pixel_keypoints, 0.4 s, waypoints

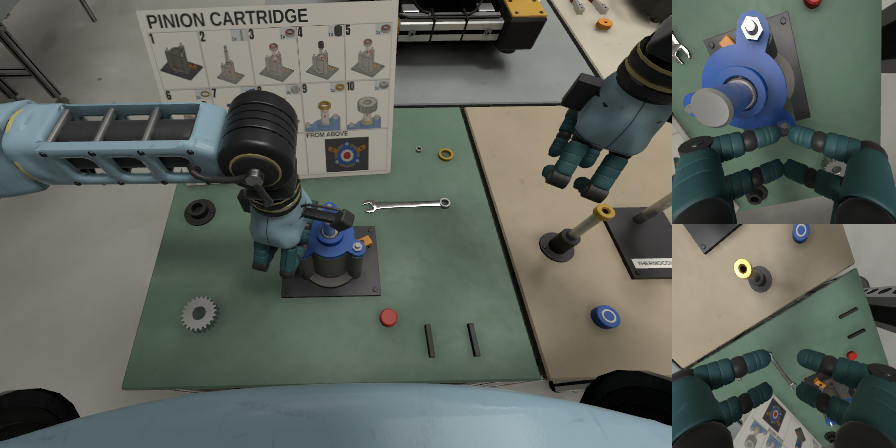R 286 -63 415, 0 49 87, -49 76 -43, 22, tips 19 -19 109, 19 19 109, -19 19 109, -19 -19 109. L -68 35 489, 0 49 87, -26 84 -48, 5, tips 19 11 109, 19 -11 109, -19 -7 108, -19 7 108. Base. Camera 546, 0 -49 -87

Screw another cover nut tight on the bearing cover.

R796308501725410498719440503t500500501i500500500m500500500r500500500 L444487477463560483450538482t500503500i500496500m500494500r500506500 B500500500
